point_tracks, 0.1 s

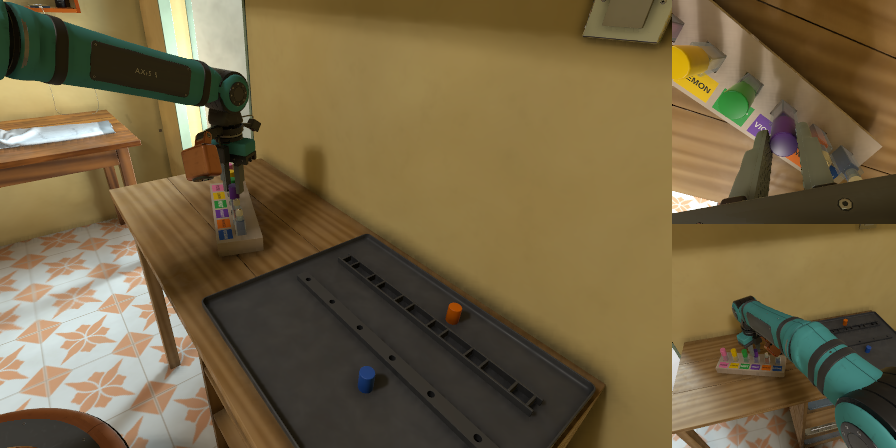R -247 -89 909, -4 86 51, 94 20 -26, 23. Camera 1278, 5 -86 -51
0: (227.4, 137.5, 0.847)
1: (224.7, 184.4, 0.915)
2: (240.4, 187.5, 0.903)

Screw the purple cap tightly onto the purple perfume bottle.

0: (227.6, 138.0, 0.848)
1: (222.3, 184.3, 0.917)
2: (243.2, 188.7, 0.901)
